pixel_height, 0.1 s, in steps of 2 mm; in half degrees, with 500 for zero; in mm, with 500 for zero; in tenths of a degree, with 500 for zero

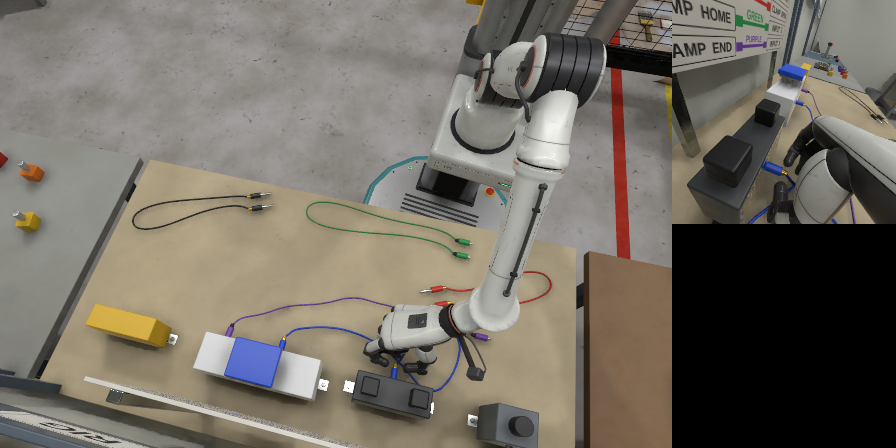R 124 1023 125, -9 93 -35, -97 0 24, 14, tips 24 41 155, 24 92 157, 9 61 105, -14 57 92, -30 55 85. Base. Camera 1875, -1 90 43, 100 1 0

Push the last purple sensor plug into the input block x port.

R396358431500500500499t500500500i500499499m500500501r500500501l500500500
